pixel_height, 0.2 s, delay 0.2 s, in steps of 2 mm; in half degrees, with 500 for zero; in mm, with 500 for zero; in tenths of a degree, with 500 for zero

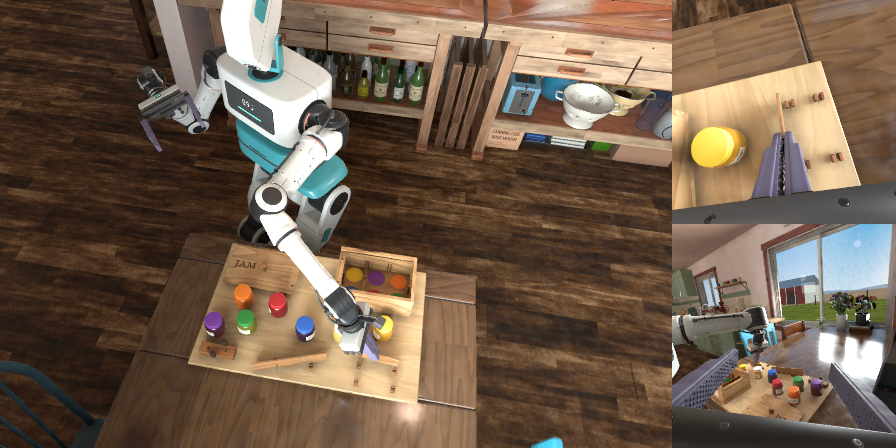R -427 949 1068, 50 7 -86, -84 25 -48, 128. L 134 1266 546, 39 91 -11, -26 0 -97, 3. Base. Camera 1325, 2 79 62, 100 -2 0

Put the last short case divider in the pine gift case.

R178133188 L377338060500511499497 B500500500
